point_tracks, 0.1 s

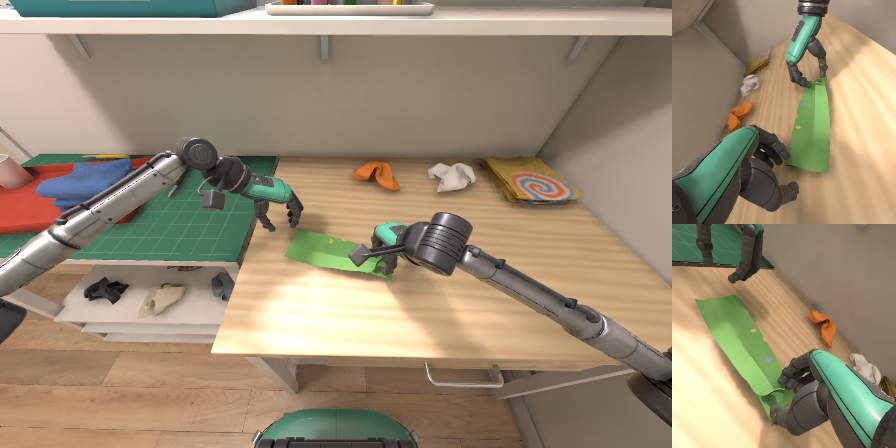R 102 82 496, 0 67 74, -17 -73 66, 30, tips 15 24 124, 21 69 125, 5 70 125, -13 71 122, -28 72 109. L -126 0 524, 0 68 73, -94 25 -23, 33, tips 15 -23 125, 21 -70 125, 4 -70 126, -13 -71 121, -27 -73 109. Base. Head 0 36. Camera 457, 0 -68 -73
0: (391.1, 223.8, 0.407)
1: (384.8, 270.0, 0.479)
2: (377.8, 250.9, 0.513)
3: (0.015, 0.024, 0.124)
4: (0.021, 0.069, 0.125)
5: (0.005, 0.070, 0.125)
6: (-0.013, 0.071, 0.122)
7: (-0.028, 0.072, 0.109)
10: (270.0, 181.3, 0.436)
11: (269.7, 226.0, 0.518)
12: (292.1, 220.4, 0.530)
13: (0.015, -0.023, 0.125)
14: (0.021, -0.070, 0.125)
15: (0.004, -0.070, 0.126)
16: (-0.013, -0.071, 0.121)
17: (-0.027, -0.073, 0.109)
base: (0.000, 0.000, 0.000)
head: (0.001, 0.628)

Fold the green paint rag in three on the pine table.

0: (391.1, 223.9, 0.407)
1: (384.2, 268.4, 0.482)
2: (378.3, 252.5, 0.510)
3: (0.015, 0.028, 0.124)
4: (0.021, 0.064, 0.125)
5: (0.004, 0.065, 0.125)
6: (-0.013, 0.064, 0.122)
7: (-0.028, 0.067, 0.109)
14: (0.021, -0.071, 0.125)
15: (0.004, -0.071, 0.126)
